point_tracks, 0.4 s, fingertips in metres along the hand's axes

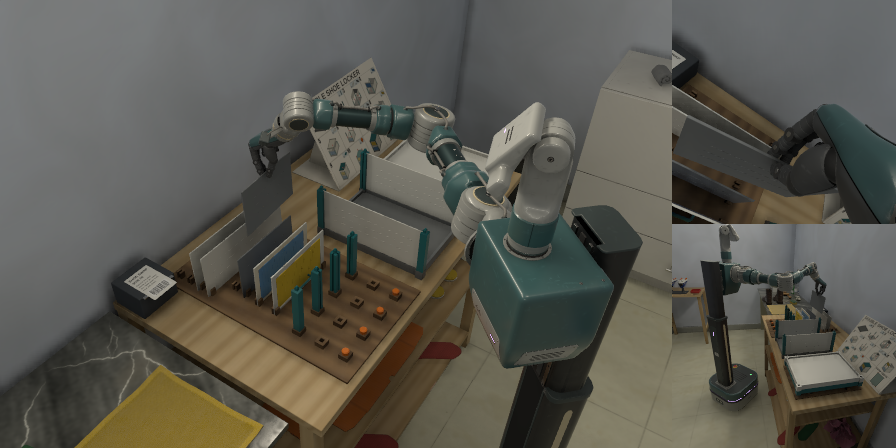R -178 -133 1596, 2 78 63, -82 -35 45, 0, tips 16 38 124, 27 48 125, 8 51 125, -10 40 63, -21 38 54. Base. Camera 2010, 0 -77 -64
0: (260.7, 129.6, 1.521)
1: (268.1, 172.0, 1.592)
2: (262.0, 169.6, 1.601)
3 thumb: (0.016, 0.038, 0.124)
4 index: (0.027, 0.048, 0.125)
5 middle: (0.008, 0.051, 0.125)
6 ring: (-0.010, 0.040, 0.063)
7 little: (-0.021, 0.038, 0.054)
base: (0.000, 0.000, 0.000)

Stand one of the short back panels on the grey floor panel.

0: (292.2, 110.0, 1.567)
1: (297.1, 151.8, 1.639)
2: (291.0, 149.4, 1.648)
3 thumb: (0.019, 0.067, 0.110)
4 index: (0.019, 0.035, 0.118)
5 middle: (0.004, 0.037, 0.117)
6 ring: (-0.010, 0.041, 0.063)
